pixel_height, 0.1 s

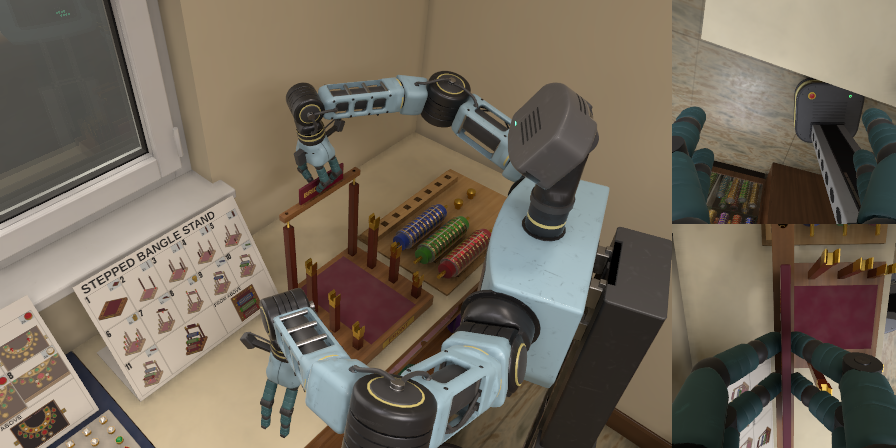R -33 828 1078, 13 98 13, 72 0 -70, 0, tips 19 -7 130, 19 9 131, -19 9 130, -19 -7 131. L -75 919 579, 0 100 0, 43 0 90, 112, tips 19 66 131, 19 -66 131, -19 -66 131, -19 66 131. Base. Camera 1174, 0 66 75, 100 0 0

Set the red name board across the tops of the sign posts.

R321183338t500519490i500468479m500470479r500529480 L293394256500500500500 B500500500
